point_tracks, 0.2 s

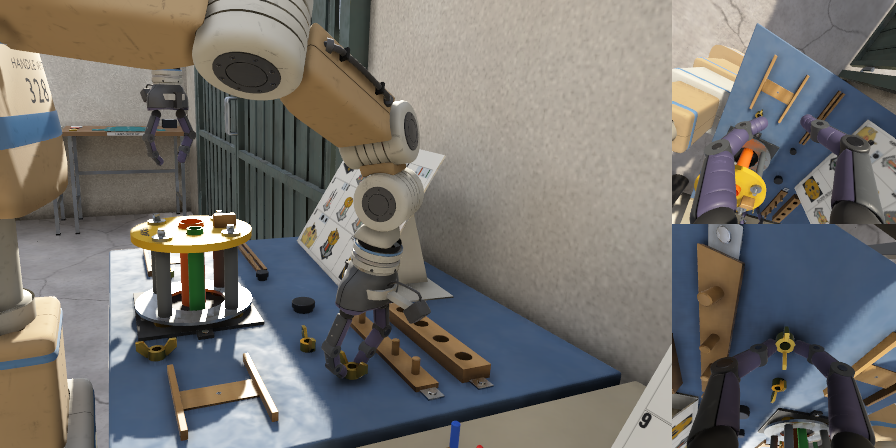R 21 183 706, -17 91 38, -74 14 -66, 16, tips 0 -15 146, 0 17 146. L -346 -139 1122, -3 97 24, 59 -18 79, 38, tips 0 28 146, 0 -27 146. Base. Camera 367, 3 -97 -24
0: (368.6, 283.2, 0.660)
1: (360.4, 358.0, 0.718)
2: (340.8, 366.5, 0.694)
3: (0.000, -0.015, 0.146)
4: (0.000, 0.017, 0.146)
10: (167.1, 97.3, 1.093)
11: (180.8, 155.2, 1.145)
12: (157.8, 157.4, 1.099)
13: (0.000, 0.028, 0.146)
14: (0.000, -0.027, 0.146)
base: (0.000, 0.000, 0.000)

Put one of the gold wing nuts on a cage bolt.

0: (364.5, 262.1, 0.660)
1: (352.1, 340.2, 0.713)
2: (340.4, 345.1, 0.698)
3: (0.000, -0.008, 0.144)
4: (0.000, 0.007, 0.143)
10: (167.0, 97.3, 1.093)
11: (180.8, 155.2, 1.145)
12: (157.7, 157.4, 1.099)
